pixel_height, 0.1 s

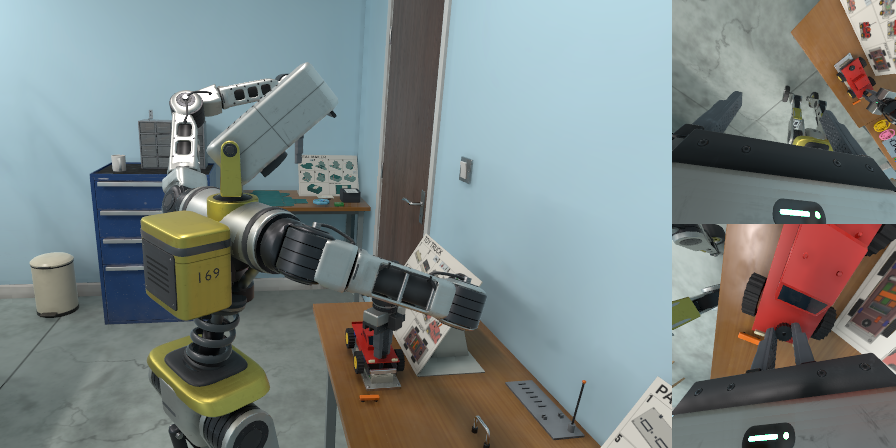R 140 634 1083, 0 100 0, 71 0 70, 22. L -145 204 1446, 0 100 0, 69 0 -72, 110. Base. Camera 721, 1 27 96, 100 -4 0

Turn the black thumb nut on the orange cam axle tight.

R381350087500500500493 L284156518 B500500500
